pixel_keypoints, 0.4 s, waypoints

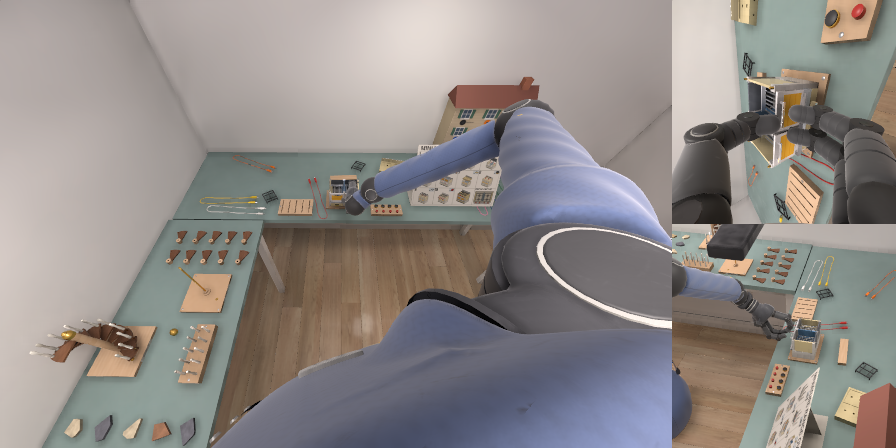R 74 -132 1145, 1 -24 97, 0 97 24, 8, tips 0 -16 158, 15 15 160, -15 15 160. Base. Camera 937, 0 -61 -79

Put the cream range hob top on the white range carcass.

R518459489515445488515465494t500480503i500520503m500521504 B500500500
